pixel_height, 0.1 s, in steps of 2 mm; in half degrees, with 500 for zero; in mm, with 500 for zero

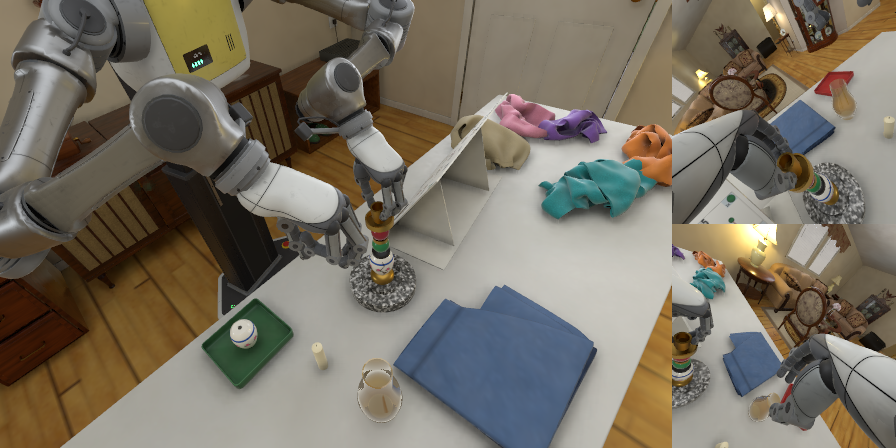R -58 348 301, 0 100 0, 97 0 -24, 39, tips 14 23 134, 25 78 136, 7 78 136, -11 44 71. L 26 456 496, -1 100 0, -67 -1 74, 21, tips 16 -32 134, 25 -71 135, 7 -68 135, -11 -45 62. Camera 1492, -9 70 71, 99 12 0

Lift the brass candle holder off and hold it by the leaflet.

R325250572500500500499t500500500r500500500 L378206518500488499485t501487496i499507498m500505498r500499498
